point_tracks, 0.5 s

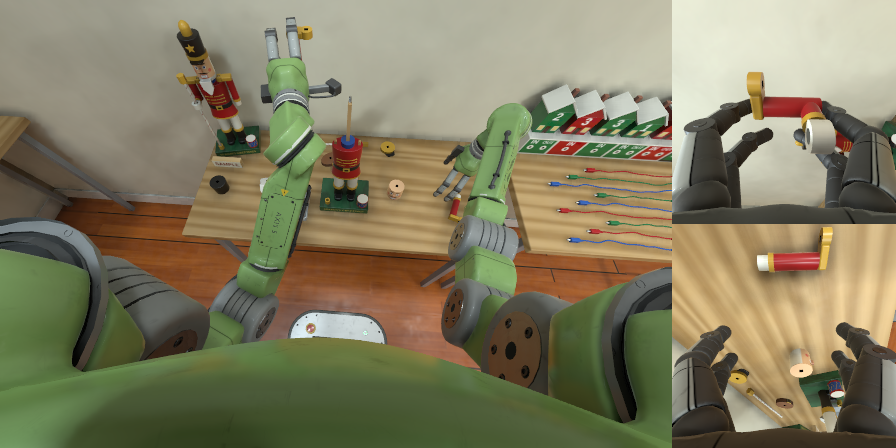R 360 -145 812, -16 34 93, -40 83 -38, 118, tips 18 -67 147, 18 66 146, -18 67 146, -18 -67 146. L -98 -339 491, -14 -89 43, 0 43 90, 67, tips 18 44 147, 18 -39 146, -18 -21 144, -18 20 144. Base. Camera 792, 0 -43 -90
0: (470.6, 156.5, 0.701)
1: (451.0, 162.5, 0.838)
2: (441.1, 195.1, 0.786)
3: (0.018, -0.067, 0.147)
4: (0.018, 0.066, 0.146)
5: (-0.018, 0.067, 0.146)
6: (-0.018, -0.067, 0.146)
10: (288.6, 91.0, 0.440)
11: (288.5, 71.6, 0.530)
12: (280.3, 24.6, 0.452)
13: (0.018, 0.044, 0.147)
14: (0.018, -0.039, 0.146)
15: (-0.018, -0.021, 0.144)
16: (-0.018, 0.020, 0.144)
base: (0.000, 0.000, 0.000)

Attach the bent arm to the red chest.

0: (470.7, 156.4, 0.701)
1: (451.1, 162.4, 0.838)
2: (441.1, 195.1, 0.786)
3: (0.018, -0.068, 0.146)
4: (0.018, 0.067, 0.146)
5: (-0.018, 0.067, 0.147)
10: (289.0, 90.8, 0.440)
11: (288.2, 68.2, 0.524)
12: (281.5, 29.3, 0.459)
13: (0.018, 0.036, 0.147)
14: (0.018, -0.029, 0.146)
15: (-0.018, -0.026, 0.145)
16: (-0.018, 0.025, 0.145)
base: (-0.035, 0.013, 0.000)
